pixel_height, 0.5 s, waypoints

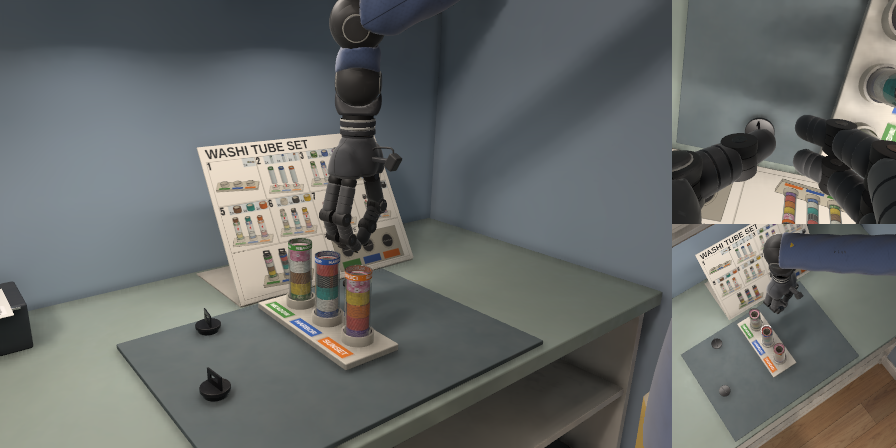R 38 317 958, 0 100 -1, -69 -1 -73, 14, tips 0 -18 176, 15 18 178, -15 19 178. Base. Camera 442, 0 29 96, 100 -1 0

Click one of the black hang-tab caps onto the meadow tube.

R354257070501491501506t500496501i500502501m500502501 B500500500
